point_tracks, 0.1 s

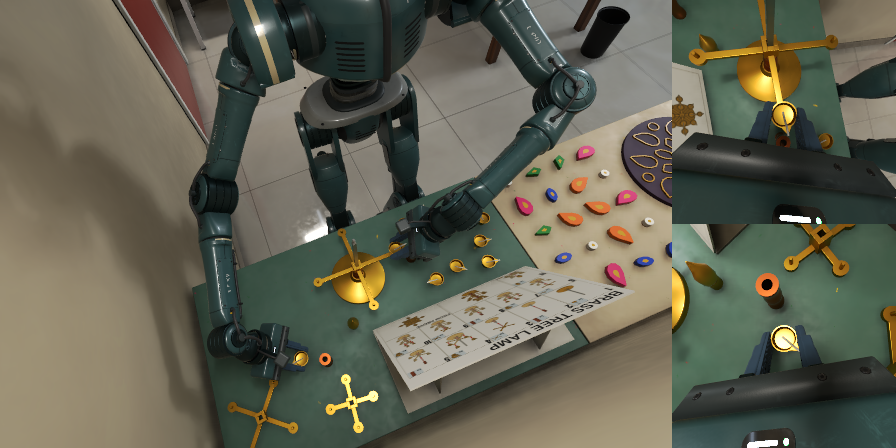R -83 315 848, 62 42 67, -14 89 -43, 32. L 143 58 861, -46 39 79, 2 -89 45, 30. Base. Camera 913, -9 -44 -89
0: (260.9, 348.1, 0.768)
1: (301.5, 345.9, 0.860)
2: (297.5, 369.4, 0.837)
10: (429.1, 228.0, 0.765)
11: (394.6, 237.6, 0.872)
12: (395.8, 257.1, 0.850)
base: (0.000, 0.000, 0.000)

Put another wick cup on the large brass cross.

0: (260.3, 347.0, 0.764)
1: (299.9, 352.0, 0.849)
2: (298.4, 361.1, 0.840)
10: (429.1, 228.0, 0.766)
11: (394.9, 243.3, 0.866)
12: (395.4, 251.1, 0.857)
